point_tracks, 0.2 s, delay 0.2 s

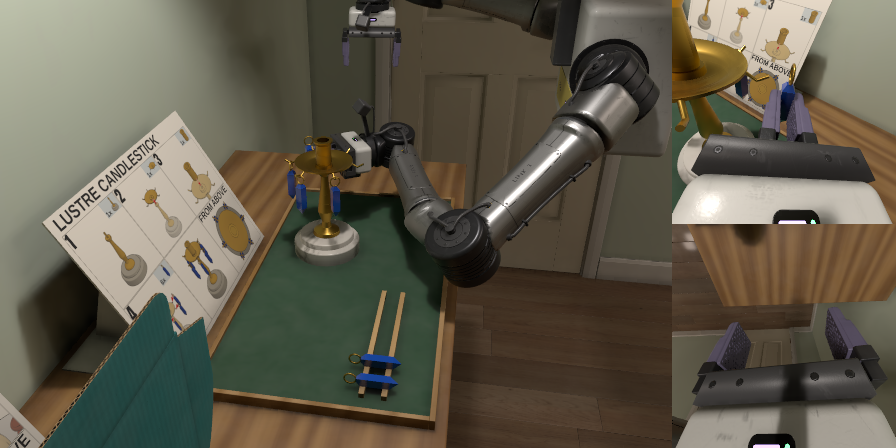R 75 -354 1376, 0 88 48, -100 -2 4, 94. L -44 -126 1243, -95 18 -27, -32 -47 82, 12. Base. Camera 676, -3 -86 -50
0: (371.6, -0.7, 1.319)
1: (396.6, 58.2, 1.374)
2: (343.4, 57.4, 1.378)
10: (370.1, 148.7, 1.275)
11: (310.0, 154.9, 1.256)
12: (314.9, 161.3, 1.230)
base: (0.000, 0.000, 0.000)

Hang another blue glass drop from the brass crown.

0: (371.6, -0.7, 1.319)
1: (396.6, 58.1, 1.374)
2: (343.4, 57.4, 1.378)
10: (373.3, 155.2, 1.263)
11: (313.6, 162.8, 1.239)
12: (316.7, 166.9, 1.222)
